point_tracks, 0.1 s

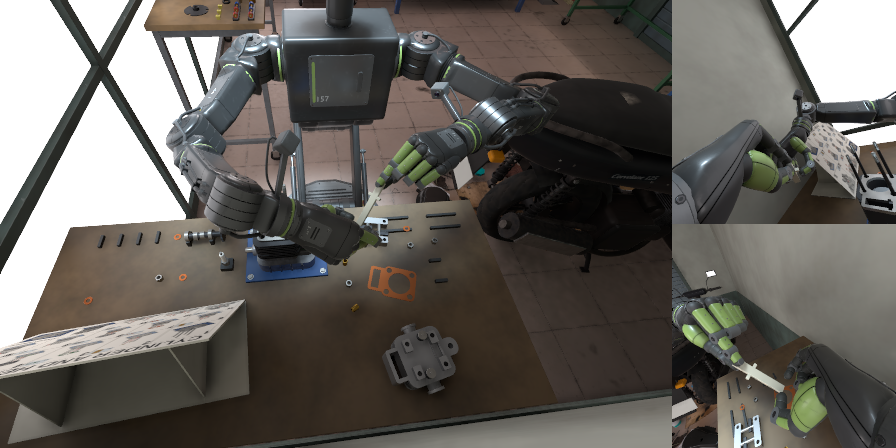R 43 1 547, 47 -7 88, 76 54 -36, 12, tips 17 28 106, 17 66 108, 6 44 69, -10 41 61, -22 40 55. L 81 -71 524, -72 62 33, 41 -1 91, 0, tips 15 -38 124, 17 -52 126, 6 -45 62, -10 -43 56, -22 -42 51. Base. Camera 1498, 3 -55 -83
0: (325.2, 229.6, 0.442)
1: (352.4, 218.5, 0.553)
2: (366.6, 228.2, 0.541)
3: (0.017, 0.028, 0.106)
4: (0.017, 0.066, 0.108)
5: (0.006, 0.044, 0.069)
6: (-0.010, 0.041, 0.061)
7: (-0.022, 0.040, 0.055)
10: (442.8, 129.6, 0.484)
11: (385.1, 181.3, 0.533)
12: (381.9, 180.0, 0.515)
13: (0.015, -0.038, 0.124)
14: (0.017, -0.052, 0.126)
15: (0.006, -0.045, 0.062)
16: (-0.010, -0.043, 0.056)
17: (-0.022, -0.042, 0.051)
base: (0.000, 0.000, 0.000)

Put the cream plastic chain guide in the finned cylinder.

0: (325.4, 229.4, 0.442)
1: (352.6, 218.4, 0.553)
2: (366.7, 228.1, 0.541)
3: (0.018, 0.029, 0.106)
5: (0.006, 0.044, 0.074)
6: (-0.010, 0.041, 0.063)
7: (-0.021, 0.039, 0.059)
10: (442.8, 129.7, 0.484)
11: (385.1, 181.4, 0.533)
12: (381.9, 180.0, 0.515)
13: (0.017, -0.051, 0.120)
14: (0.019, -0.039, 0.121)
base: (0.000, 0.000, 0.001)
